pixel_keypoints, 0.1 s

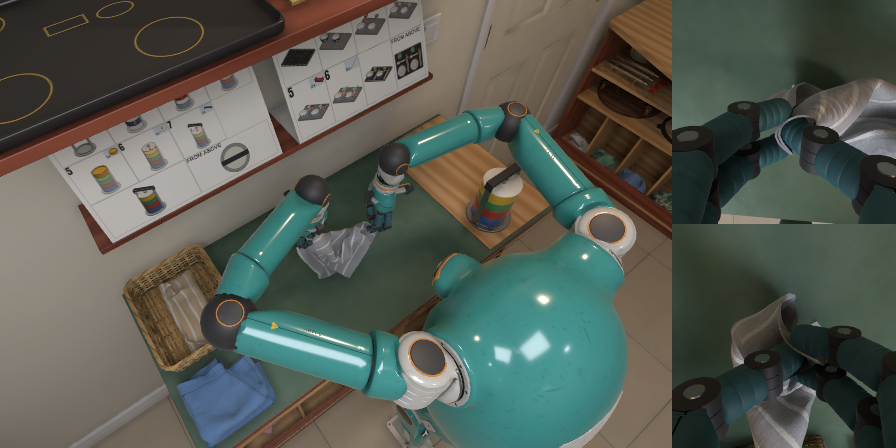R 95 -4 1144, -14 59 79, 38 77 -51, 0, tips 0 2 143, 12 12 143, -12 9 148. L -70 34 1080, -10 41 90, 77 -55 33, 0, tips 0 7 145, 12 -4 147, -12 -3 146. Base. Camera 1148, -3 -56 -83

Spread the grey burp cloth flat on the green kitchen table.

R548445484535486486538495485t500524482i500489494m500472484 L473487500474516499468523499t500469480i500525485m500522487
